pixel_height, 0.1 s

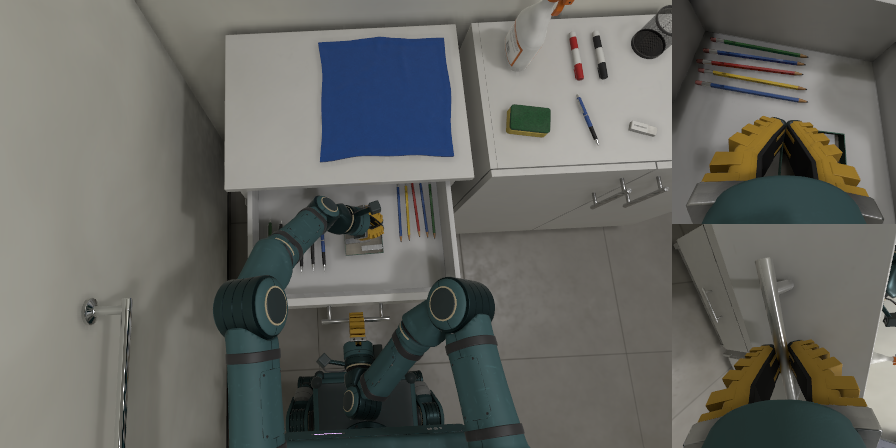R 42 1122 9, -4 42 91, -2 -91 42, 9. L 96 1107 245, 70 71 4, 5 0 -100, 0. Camera 1167, -1 98 22, 100 1 0

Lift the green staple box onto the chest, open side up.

R355320044500500500494 L376224064500500500500
